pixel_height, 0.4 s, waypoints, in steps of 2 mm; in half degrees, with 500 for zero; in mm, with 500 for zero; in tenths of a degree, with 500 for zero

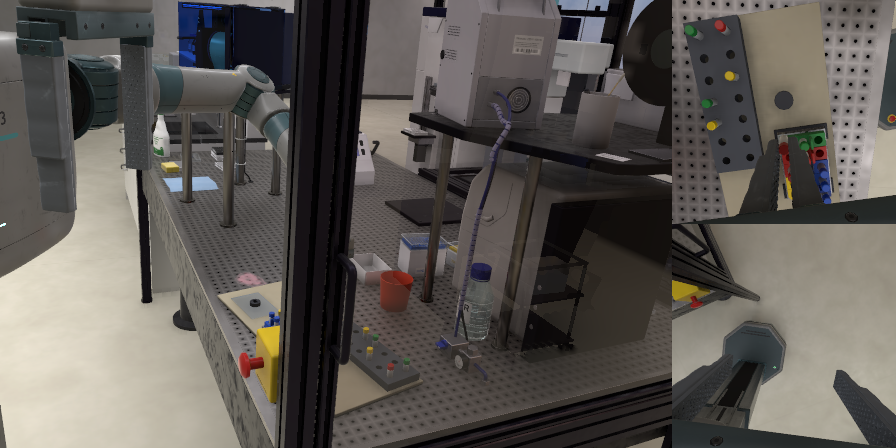R -197 150 505, 0 100 0, -14 0 -99, 128. L 10 615 1149, 1 100 0, -83 1 -56, 12. Base. Camera 1597, 2 34 94, 100 -7 0

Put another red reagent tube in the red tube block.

R103174723 L287308485500500501488 B500500500
